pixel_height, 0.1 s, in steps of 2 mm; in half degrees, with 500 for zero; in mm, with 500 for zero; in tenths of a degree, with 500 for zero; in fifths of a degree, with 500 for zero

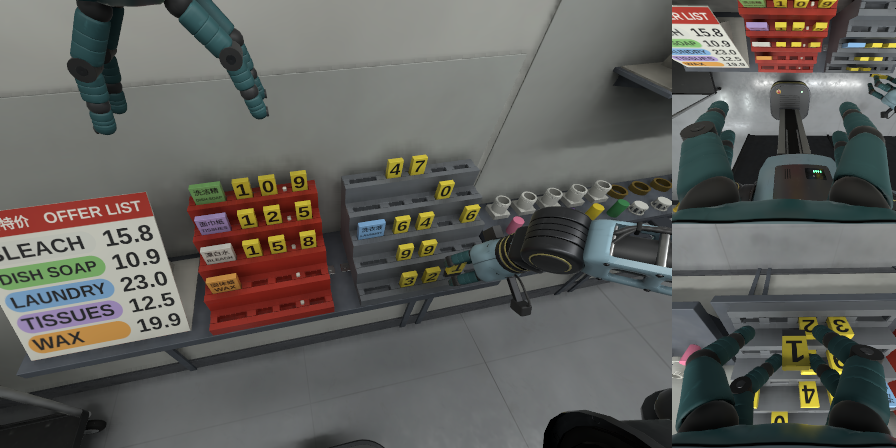R 264 502 320, -8 92 39, -98 0 -20, 59, tips 18 -38 131, 19 37 131, -19 35 131, -19 -8 132. L -141 131 266, 0 100 0, 98 0 20, 112, tips 19 66 131, 19 -66 131, -19 -66 131, -19 66 131. Base. Head -11 49. Camera 1421, 0 75 66, 100 0 0

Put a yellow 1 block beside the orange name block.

R439270466500500500500t500500500i500500500m500489498r500510495 L184101645 B500500500 E500499
